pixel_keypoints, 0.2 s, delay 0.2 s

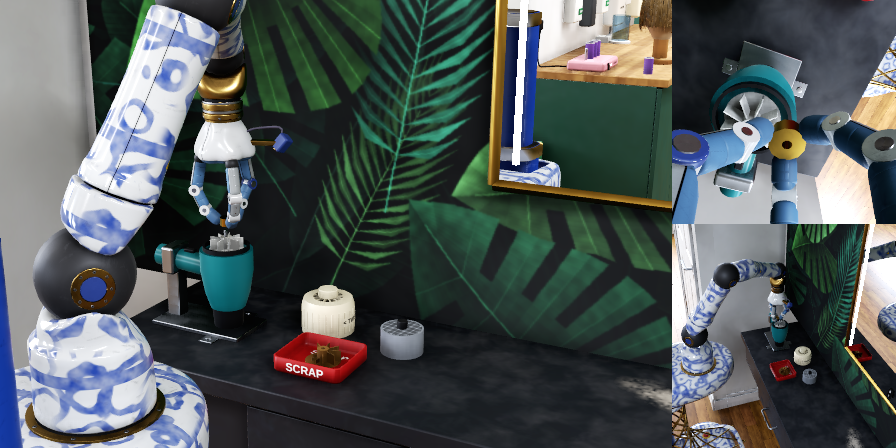R -164 -13 1497, 1 95 30, -63 24 -74, 20, tips 0 -16 146, 17 10 146, -15 9 146. Base. Camera 1481, 0 -95 -30

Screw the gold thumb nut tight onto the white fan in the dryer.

R389373523399482519387487526t500509496i489493495m509494495 B500500500
